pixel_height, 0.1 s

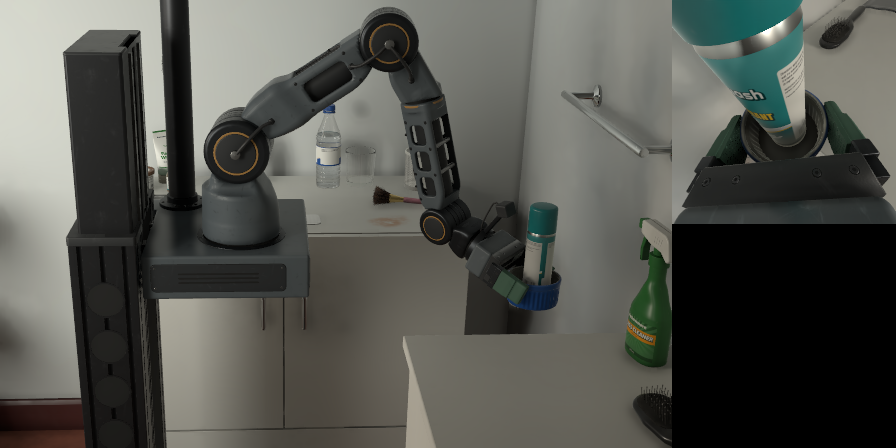R 345 644 1454, 74 38 -56, -60 0 -80, 89. Camera 728, 1 35 94, 100 -2 0

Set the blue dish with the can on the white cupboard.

R512267089499489500490
